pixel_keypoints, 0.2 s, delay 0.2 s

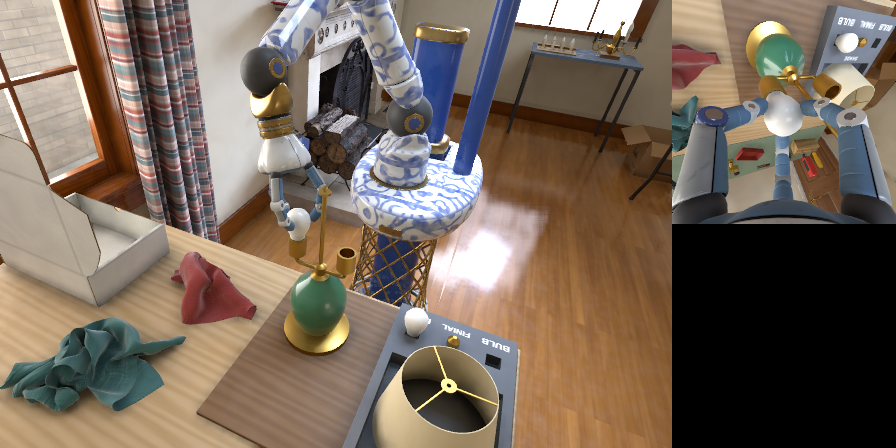R -70 -12 737, 18 93 32, 64 14 -75, 41, tips 0 -29 146, 23 16 146, -26 12 146. Base. Camera 704, 7 -81 -58

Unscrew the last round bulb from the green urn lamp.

R433407455447496472471485525t500514495i486488493m520493492
